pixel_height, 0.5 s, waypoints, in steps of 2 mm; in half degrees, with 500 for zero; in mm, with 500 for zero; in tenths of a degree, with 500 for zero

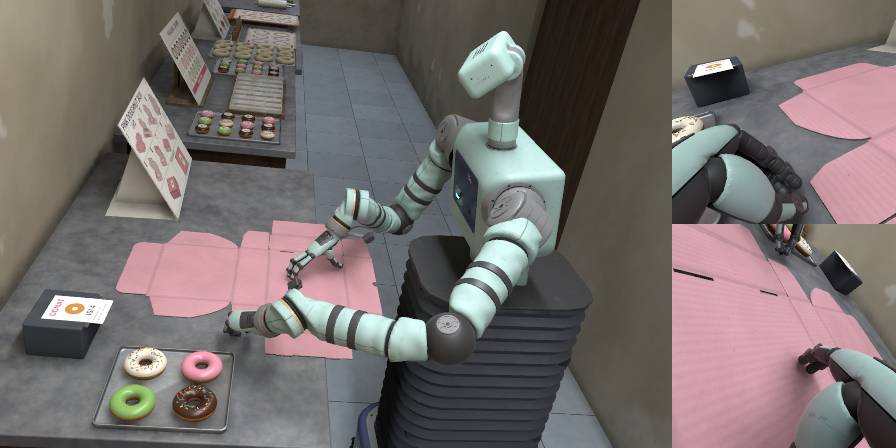R 61 874 1365, 0 100 0, -85 0 -52, 81, tips 13 -31 89, 18 110 90, 3 110 91. L -87 852 1089, -2 81 59, 100 0 3, 5, tips 13 -30 105, 18 -48 106, 4 -48 106. Base. Camera 1676, 6 47 88, 99 -13 0

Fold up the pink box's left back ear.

R314276397500500521500t500501501i500500500m500500500 L243328413500500500495t501481494i499515496m500510497 B500500500
